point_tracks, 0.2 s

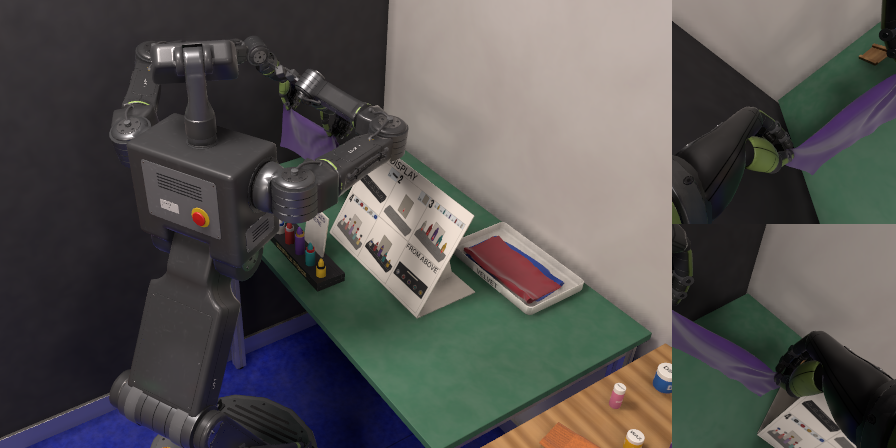R -10 -259 2179, -7 75 65, 75 -39 53, 0, tips 16 40 124, 21 54 124, 5 49 121, -12 55 122, -27 57 109. L -135 -354 2311, -3 79 61, -82 33 -47, 0, tips 16 -39 124, 22 -53 124, 4 -50 121, -13 -55 122, -27 -57 109. Base. Camera 1347, 1 -81 -59
0: (334.6, 94.2, 2.100)
1: (328.7, 132.0, 2.174)
2: (334.1, 129.7, 2.184)
3: (0.016, 0.040, 0.124)
4: (0.021, 0.054, 0.124)
5: (0.005, 0.049, 0.121)
6: (-0.012, 0.055, 0.122)
7: (-0.027, 0.057, 0.109)
10: (289.4, 67.5, 2.238)
11: (286.9, 105.2, 2.306)
12: (292.6, 103.5, 2.315)
13: (0.016, -0.039, 0.124)
14: (0.022, -0.053, 0.124)
15: (0.004, -0.050, 0.121)
16: (-0.013, -0.055, 0.122)
17: (-0.027, -0.057, 0.109)
base: (0.000, 0.000, 0.000)

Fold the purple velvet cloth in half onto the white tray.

0: (338.0, 84.2, 2.085)
1: (331.5, 122.7, 2.158)
2: (336.8, 120.4, 2.169)
3: (0.017, 0.045, 0.122)
4: (0.020, 0.047, 0.121)
5: (0.004, 0.048, 0.120)
10: (289.7, 59.4, 2.218)
11: (287.2, 97.7, 2.285)
12: (292.8, 95.9, 2.295)
13: (0.016, -0.045, 0.123)
14: (0.020, -0.048, 0.122)
15: (0.004, -0.049, 0.120)
